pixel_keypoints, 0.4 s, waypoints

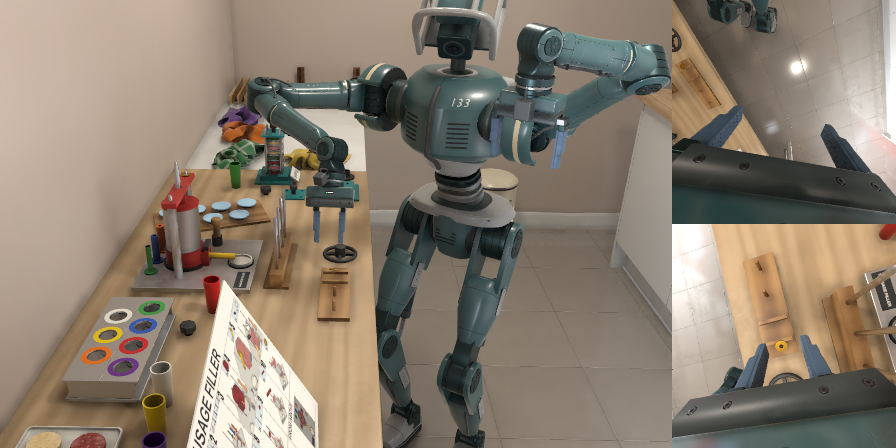R -17 33 1608, -4 100 -2, -100 -4 6, 45. L 356 -130 1283, -1 90 43, 80 26 -53, 110. Base. Camera 826, 1 -90 -43

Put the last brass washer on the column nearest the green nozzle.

R499465509511540508484540507 L695303500
